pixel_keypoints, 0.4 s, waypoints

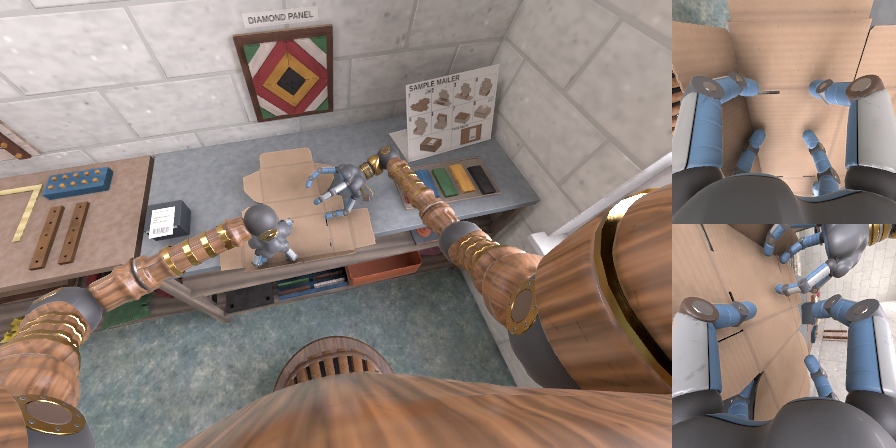R -59 -87 969, -85 52 7, -52 -84 -13, 107, tips 0 -63 179, 63 0 179, 0 64 179, -64 0 179. L -211 74 938, -9 29 95, -81 -57 10, 98, tips 0 59 179, 60 0 179, 0 -58 179, -60 -1 179. Base. Camera 1694, 0 -51 -86

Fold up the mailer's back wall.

R511443485491492506471443480t500500500i500500500m500500500r500500500 L435511524424515520454548510t500499499i500500500m495481503r503502499 B500500500
